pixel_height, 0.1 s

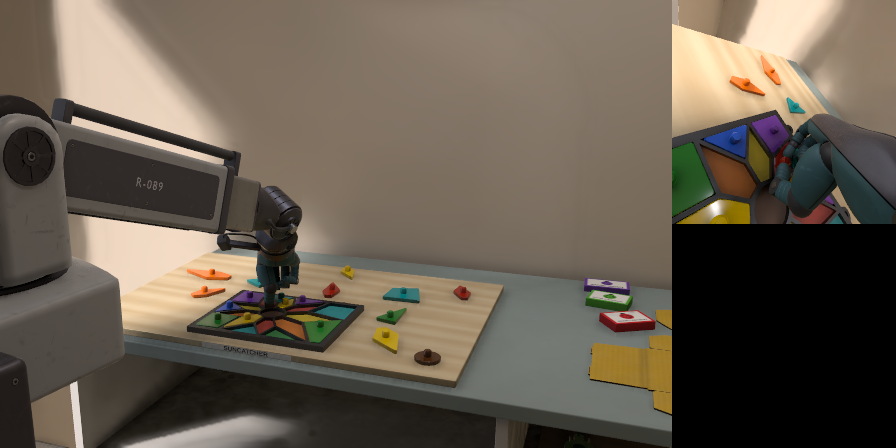R -123 472 1277, 0 100 0, -8 0 100, 0, tips 18 35 103, 19 58 102, 7 34 76, -8 29 69, -17 31 62. Base. Camera 489, 0 24 97, 100 0 0

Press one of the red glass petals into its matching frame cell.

R269302023500500500501t500501500i500497500m500500500r500500498l501500501 B500500500
